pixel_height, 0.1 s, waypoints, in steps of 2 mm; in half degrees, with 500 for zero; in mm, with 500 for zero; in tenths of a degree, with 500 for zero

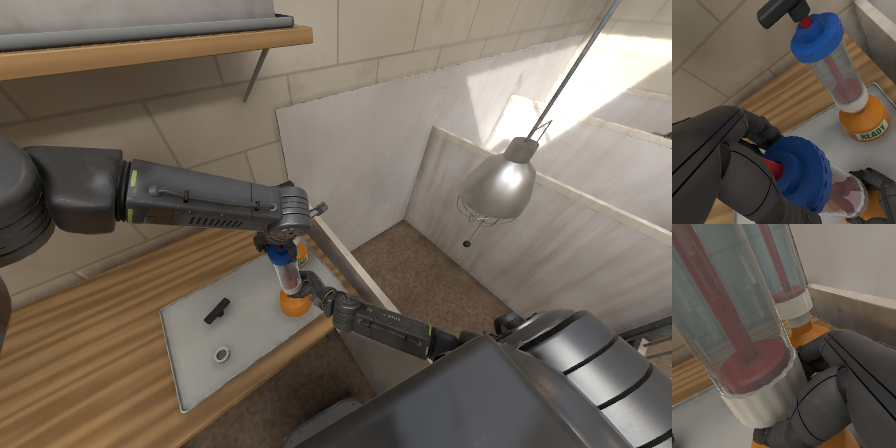R -132 623 328, -89 45 5, 4 -3 100, 34, tips 13 11 104, 18 58 105, 4 56 105, -10 58 102, -22 58 91. L -129 440 324, 7 100 -6, 76 -10 -64, 65, tips 13 -1 105, 17 -78 105, 3 -78 105, -11 -75 102, -23 -77 91. Base. Camera 1569, 0 73 68, 100 0 0

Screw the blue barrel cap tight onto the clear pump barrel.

R291285473498501501485t501536489i499488497m500491496r499497500l492497500 L282250565500535500483t502463495i500520500m500511499r500500500l500502501 B500500500
